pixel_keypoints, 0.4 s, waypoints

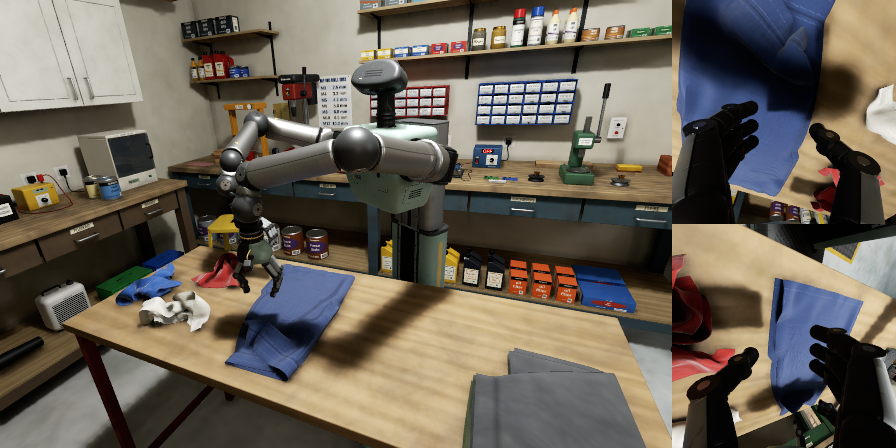R -253 74 1204, 46 87 16, 88 -42 -23, 59, tips 0 -39 145, 23 38 146, 0 38 147, -23 38 147. L -208 174 964, 6 92 38, -100 4 6, 59, tips 0 39 145, 23 -38 147, 0 -38 147, -23 -38 147. Base. Camera 1463, -5 -93 -37

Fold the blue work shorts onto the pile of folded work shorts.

R410484452411540452436525482t500500500i500500500m500500500r500500500 L444524492433588476464577508t500500500i500500500m500500500r500500500 B500500500
